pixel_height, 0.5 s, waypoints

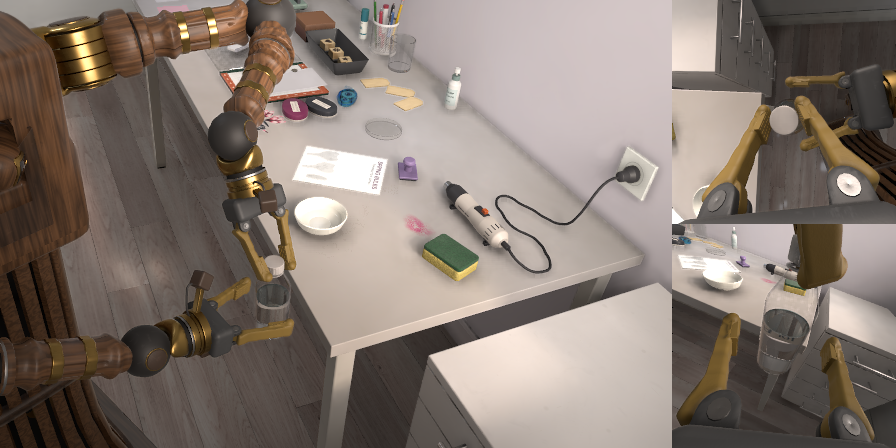R -53 776 754, 75 18 64, 65 1 -76, 100. L -38 695 764, 35 85 -40, -76 0 -65, 29. Camera 865, 5 62 78, 100 -8 0

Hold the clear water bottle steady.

R274301087500501500465 L274265170500500500496
